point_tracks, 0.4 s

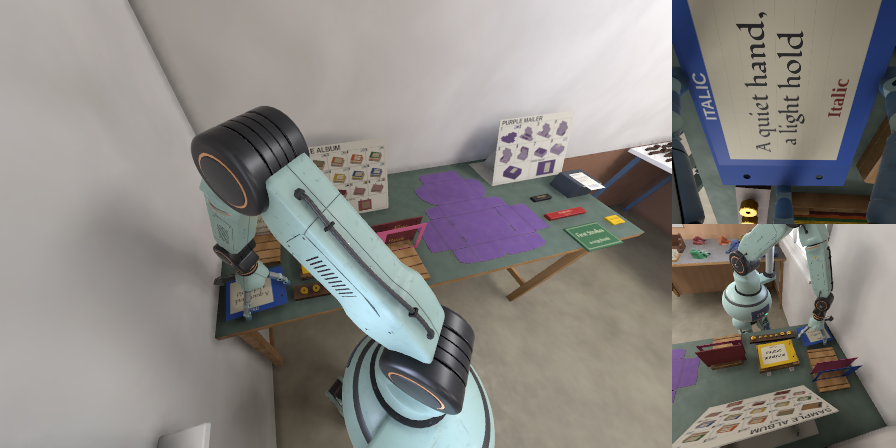R -249 220 745, 0 65 76, 21 -74 64, 142, tips 0 -89 142, 77 45 142, -76 44 143. Base. Head -43 50. Camera 731, 0 -65 -76
0: (249.7, 271.6, 0.654)
1: (249.1, 313.6, 0.693)
2: (269.8, 268.0, 0.796)
3: (0.000, -0.089, 0.142)
4: (0.077, 0.045, 0.142)
5: (-0.076, 0.044, 0.143)
base: (0.000, 0.000, 0.000)
head: (-0.757, 0.865)

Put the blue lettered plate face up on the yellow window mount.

0: (247.0, 254.9, 0.607)
1: (251.3, 301.4, 0.645)
2: (264.8, 253.7, 0.751)
3: (0.000, -0.085, 0.144)
4: (0.072, 0.040, 0.145)
5: (-0.073, 0.042, 0.144)
head: (-0.755, 0.865)
